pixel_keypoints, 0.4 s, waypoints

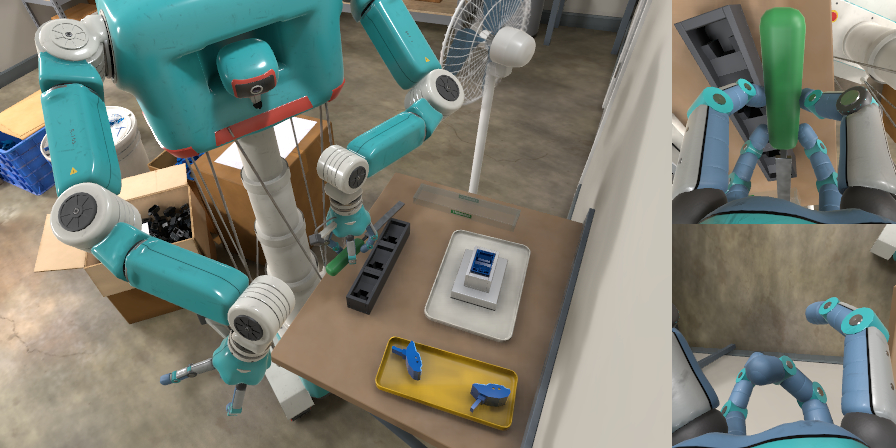R -167 260 734, -33 70 64, 93 13 34, 72, tips 0 -102 102, 31 0 124, 0 -17 79, -32 0 123. L 32 52 949, 9 69 72, -99 10 3, 33, tips 0 22 122, 24 0 122, 0 -24 122, -23 0 122. Base. Camera 813, -10 -68 -72

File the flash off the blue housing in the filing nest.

R411681501368739501423741499t500501500i501500500m500500501r500500500 L554452457544513470561523455t500474483i463500474m500537474r537500474 B500500500
